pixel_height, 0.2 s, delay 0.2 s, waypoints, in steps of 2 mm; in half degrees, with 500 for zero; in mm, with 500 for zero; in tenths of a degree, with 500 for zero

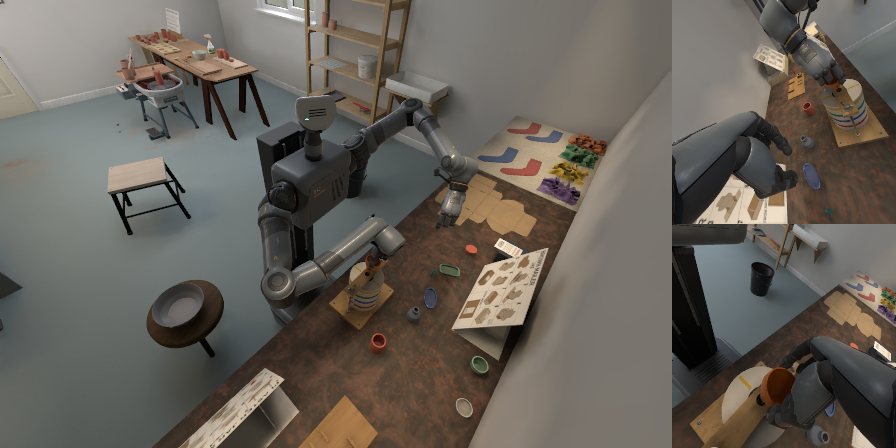R 176 853 631, -25 96 -11, 45 22 87, 33, tips 16 12 123, 26 78 125, 6 45 63, -14 42 57. L 435 762 751, 1 100 -1, 34 0 94, 11, tips 17 -27 123, 25 -66 125, 6 -44 75, -13 -40 66. Base. Camera 1859, 3 72 69, 100 -4 0

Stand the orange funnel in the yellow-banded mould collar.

R371263495501500498485t503519497i498481496m500500500r500499501 L440222548500501500501t500500500i500501500m500500499r500500499 B500500501
